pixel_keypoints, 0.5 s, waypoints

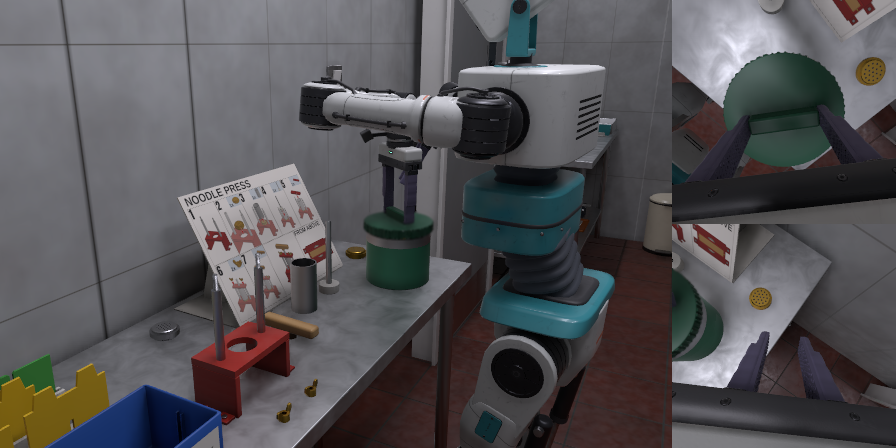R 192 -126 1643, -46 84 28, 5 -29 95, 40. L 152 -26 1437, 1 96 29, -41 -26 88, 89. Base. Camera 564, -1 -96 -29

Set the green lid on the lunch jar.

L562418503551483499570498507 B500500500
